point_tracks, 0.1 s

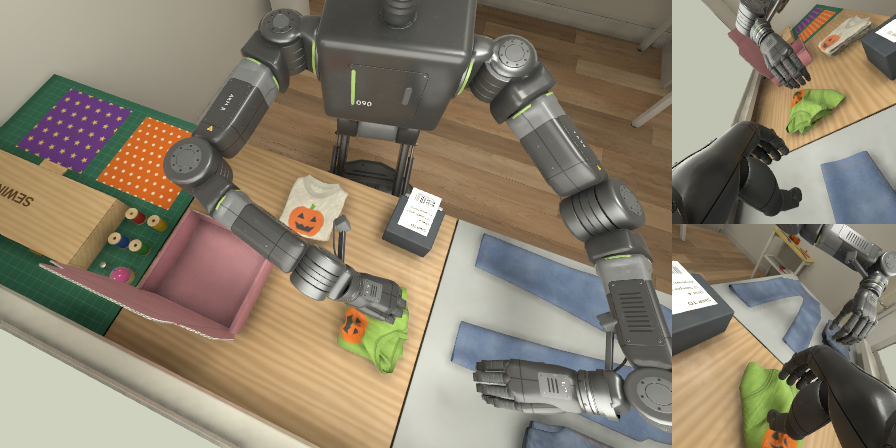R 88 157 659, 6 39 92, 98 17 -14, 42, tips 15 18 124, 21 76 125, 4 76 125, -13 77 121, -28 78 109. L 307 285 577, -14 43 89, 98 18 7, 47, tips 15 -16 125, 21 -77 126, 4 -77 125, -13 -78 122, -27 -80 110. Base. Camera 779, -1 -37 -93
0: (379.7, 284.2, 0.548)
1: (361.5, 292.4, 0.663)
2: (390.1, 298.3, 0.654)
3: (0.015, 0.018, 0.124)
4: (0.021, 0.076, 0.125)
5: (0.004, 0.076, 0.125)
6: (-0.013, 0.077, 0.121)
7: (-0.028, 0.078, 0.109)
10: (543.8, 373.9, 0.470)
11: (512.7, 375.4, 0.580)
12: (479.6, 370.2, 0.575)
13: (0.015, -0.016, 0.125)
14: (0.021, -0.077, 0.126)
15: (0.004, -0.077, 0.125)
16: (-0.013, -0.078, 0.122)
17: (-0.027, -0.080, 0.110)
base: (0.000, 0.000, 0.000)

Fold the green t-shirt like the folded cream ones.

0: (392.0, 281.8, 0.560)
1: (371.0, 290.3, 0.674)
2: (399.3, 295.4, 0.667)
4: (0.021, 0.075, 0.125)
5: (0.004, 0.075, 0.125)
7: (-0.027, 0.079, 0.109)
10: (510.3, 373.2, 0.485)
11: (486.0, 377.5, 0.593)
12: (453.3, 370.5, 0.589)
17: (-0.027, -0.079, 0.110)
